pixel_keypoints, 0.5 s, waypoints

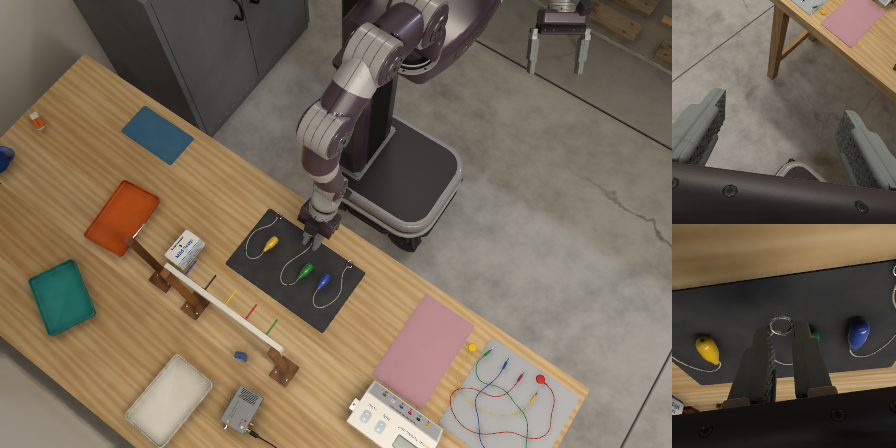R -62 45 1579, -22 61 76, 84 52 -17, 19. L 485 -346 1357, -1 93 38, -100 -2 2, 94. Base. Camera 1554, -1 -34 -94

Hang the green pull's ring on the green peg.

R487470414465527398478530409 L724181500 B500500500
